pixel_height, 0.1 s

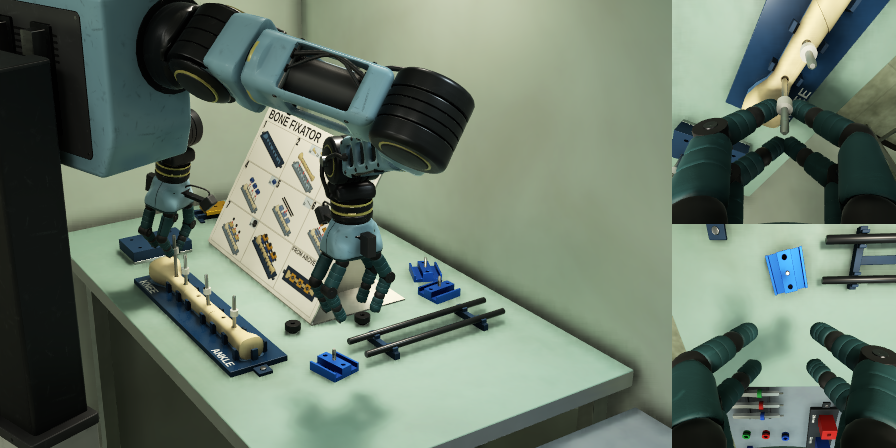R 19 655 1323, 0 100 0, 85 0 52, 43, tips 19 -29 131, 19 30 132, -19 29 131, -19 -29 131. L -305 702 1657, -16 98 9, -47 0 -88, 7, tips 18 12 130, 19 -11 131, -19 -5 128, -19 6 128. Base. Camera 795, 0 37 93, 100 0 0

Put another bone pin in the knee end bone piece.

R350302141i500500500m500500500r500500500 L165245090500500500493t500488495i500518491m500512494r500489494 B500500500
